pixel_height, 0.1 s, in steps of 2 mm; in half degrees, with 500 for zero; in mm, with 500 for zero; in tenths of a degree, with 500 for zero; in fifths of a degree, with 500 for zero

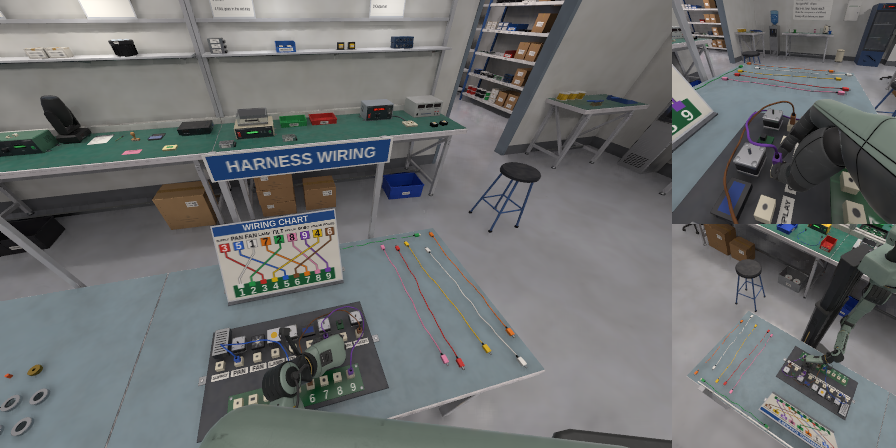R -28 812 331, -9 83 55, 98 -3 20, 2, tips 20 39 148, 23 67 150, 8 54 76, -13 52 67. Base. Head -85 42. Camera 1661, 0 67 75, 100 0 0

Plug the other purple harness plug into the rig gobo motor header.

R327340417499500500498t502529489i503473488m500500500r500500500 B500500500 E501500
